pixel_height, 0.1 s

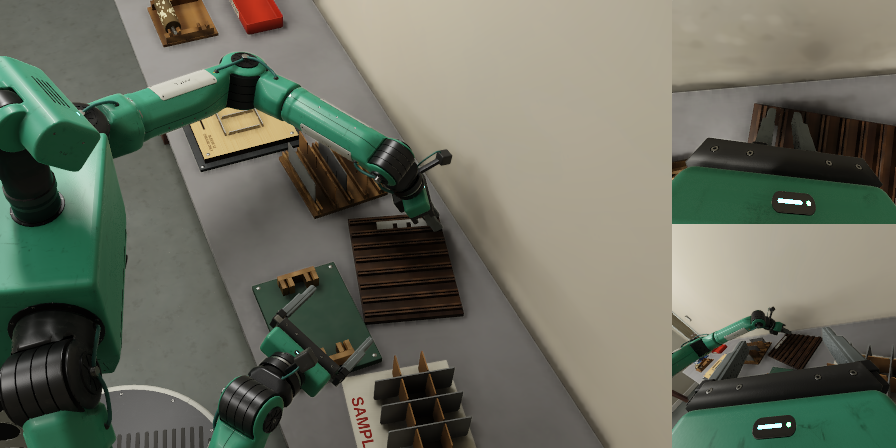R 12 1108 788, 59 10 80, 74 33 -58, 110. L 222 1357 1224, 49 87 6, 11 1 -99, 25. Base. Camera 1399, 1 75 67, 100 -1 0

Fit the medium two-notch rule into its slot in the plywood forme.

R336318290 L434221033500500500500
